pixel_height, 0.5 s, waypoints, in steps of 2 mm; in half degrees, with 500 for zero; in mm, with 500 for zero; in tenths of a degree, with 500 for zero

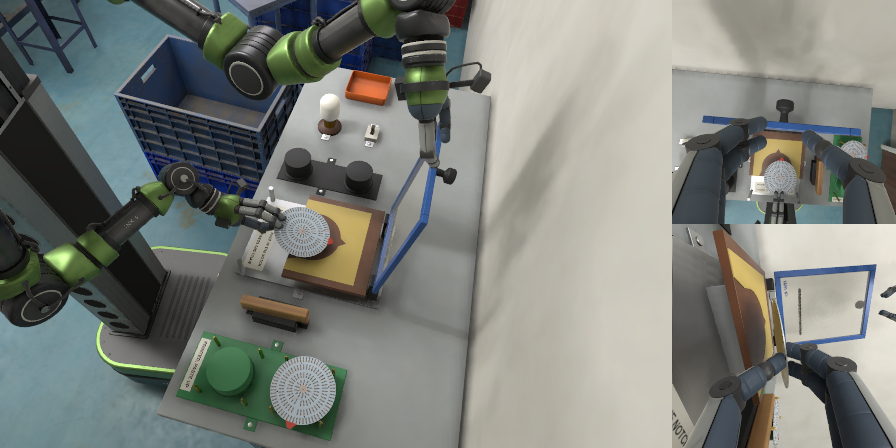R -109 831 537, 97 5 -25, 5 -100 -1, 0, tips 0 -5 143, 12 7 146, -12 7 146. L 173 514 481, 31 95 -8, -25 0 -97, 37, tips 0 28 145, 12 -26 146, -12 -26 147. Base. Camera 1761, 2 84 54, 100 -3 0

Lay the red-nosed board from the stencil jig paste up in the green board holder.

R230296466498522495500t500526483i500477488m500477487 L357104600489500455501t500501500i500500500m500500500 B500500500
